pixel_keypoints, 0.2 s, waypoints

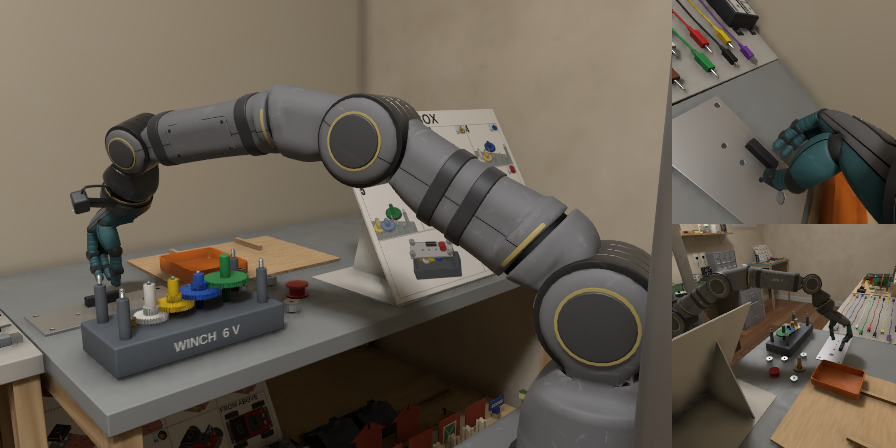R -319 72 855, 2 98 20, -67 -14 73, 24, tips 12 21 104, 20 57 105, 6 57 105. Base. Camera 290, -1 -98 -20

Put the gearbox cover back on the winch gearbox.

R259457508274587507260576510t500500500i500500500m500500500 B500500500
